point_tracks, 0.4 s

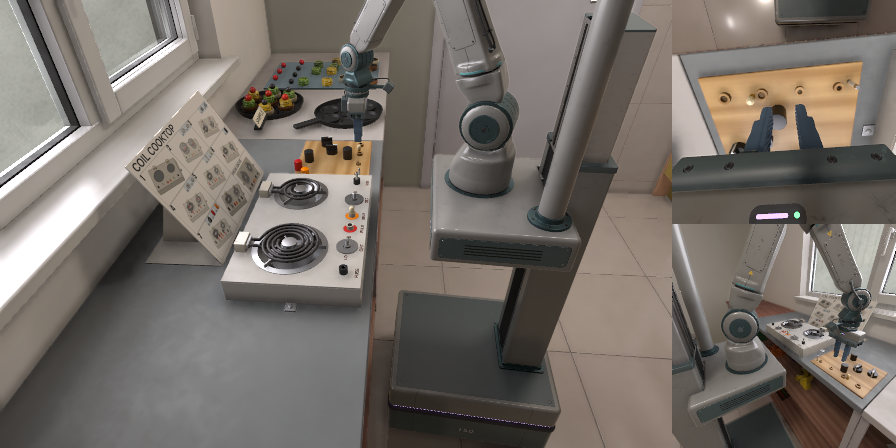R 65 -258 1291, 5 80 60, -12 60 -79, 25. Base. Camera 668, -4 -80 -60
0: (356.6, 93.7, 1.219)
1: (358.0, 130.6, 1.309)
2: (356.8, 137.5, 1.273)
base: (0.000, 0.000, 0.000)

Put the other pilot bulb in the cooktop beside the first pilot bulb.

0: (357.3, 95.2, 1.271)
1: (358.6, 130.4, 1.361)
2: (357.4, 137.1, 1.326)
